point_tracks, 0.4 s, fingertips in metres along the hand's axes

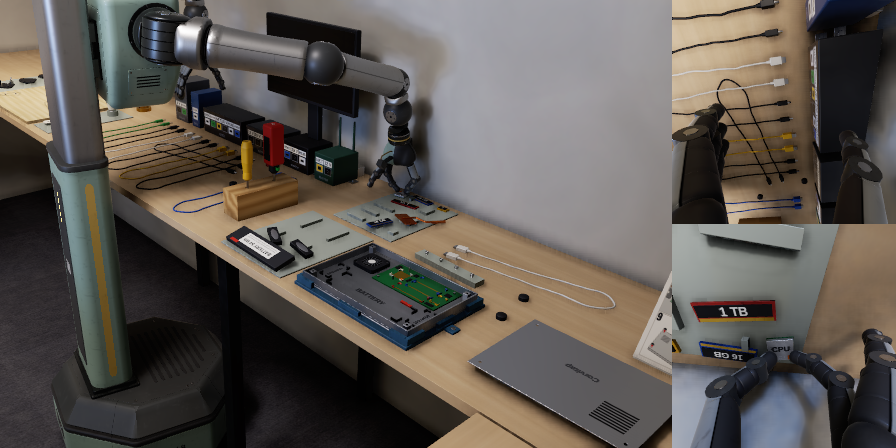R 184 -101 1951, 9 83 54, -81 -25 53, 13, tips 0 -17 144, 23 90 139, 0 14 146, -23 94 136. L -444 -446 2281, -2 90 43, 87 -20 46, 126, tips 0 76 145, 23 -74 147, 0 -74 147, -23 -74 147. Base. Camera 1532, 2 -91 -42
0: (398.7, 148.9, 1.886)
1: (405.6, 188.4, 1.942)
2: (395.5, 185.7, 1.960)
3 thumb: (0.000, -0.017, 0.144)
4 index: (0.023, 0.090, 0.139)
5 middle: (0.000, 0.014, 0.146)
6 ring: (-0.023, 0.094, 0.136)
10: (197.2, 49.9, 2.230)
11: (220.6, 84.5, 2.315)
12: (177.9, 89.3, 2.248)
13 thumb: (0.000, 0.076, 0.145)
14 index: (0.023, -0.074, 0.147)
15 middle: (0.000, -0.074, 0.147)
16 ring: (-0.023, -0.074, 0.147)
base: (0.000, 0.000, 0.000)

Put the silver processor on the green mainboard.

0: (399.1, 145.9, 1.882)
1: (404.0, 185.0, 1.942)
2: (397.8, 183.4, 1.953)
3 thumb: (0.000, -0.015, 0.144)
5 middle: (0.000, 0.011, 0.145)
6 ring: (-0.023, 0.091, 0.138)
10: (197.2, 49.8, 2.230)
11: (220.5, 84.5, 2.315)
12: (177.9, 89.2, 2.248)
